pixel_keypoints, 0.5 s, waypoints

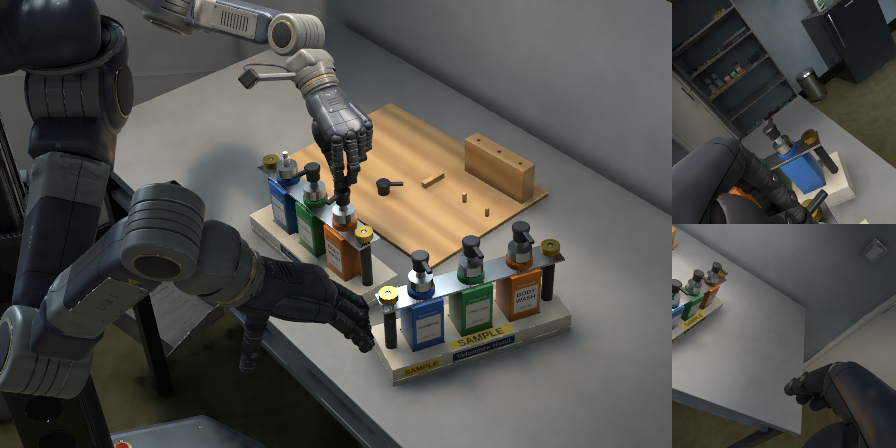R -36 126 1084, 7 77 63, 92 -29 25, 96, tips 15 -12 123, 21 106 124, 4 106 125, -13 107 122, -28 104 102. L 8 -66 1600, 15 91 39, -46 -29 84, 0, tips 15 -48 122, 23 -50 125, 6 -49 123, -10 -42 56, -22 -41 51. Base. Camera 1160, -7 -77 -63

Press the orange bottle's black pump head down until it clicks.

R456550500415708500519654500 L494320497500430498506435498t505469480i495520489m498516490r500500500l500500500 B500500500
